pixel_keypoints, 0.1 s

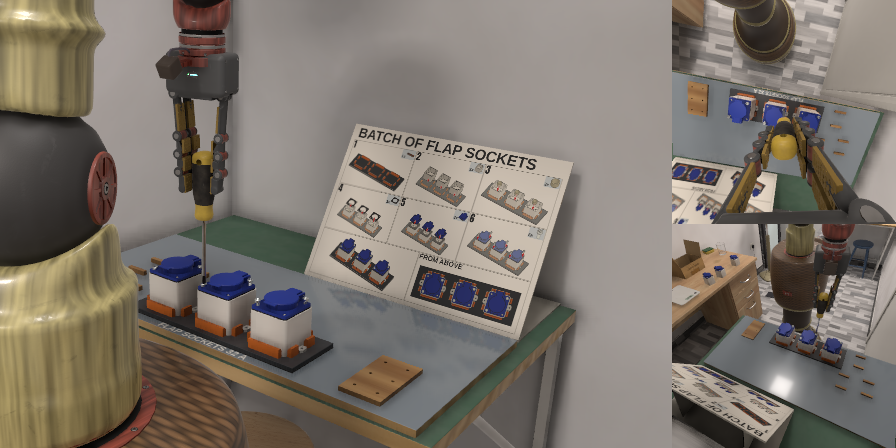R -191 -67 1156, -4 95 31, -93 -15 33, 31. Camera 559, 5 -95 -31

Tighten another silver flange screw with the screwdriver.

R367308499376437494360427505
